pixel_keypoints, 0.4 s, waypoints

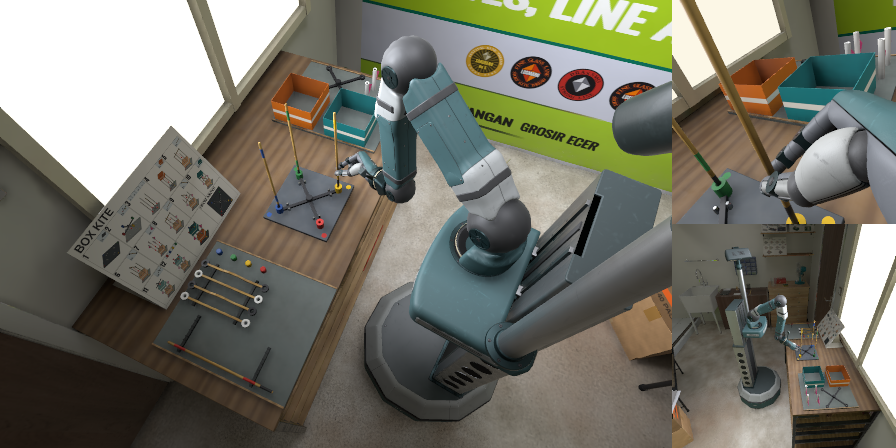R 11 -161 1167, -81 16 57, 18 -85 50, 0, tips 15 38 125, 16 55 126, 6 41 65. Base. Camera 1076, -3 -48 -88

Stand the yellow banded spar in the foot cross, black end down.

R536408513502427512503419512t500507498i501493498m500500500 B500500500
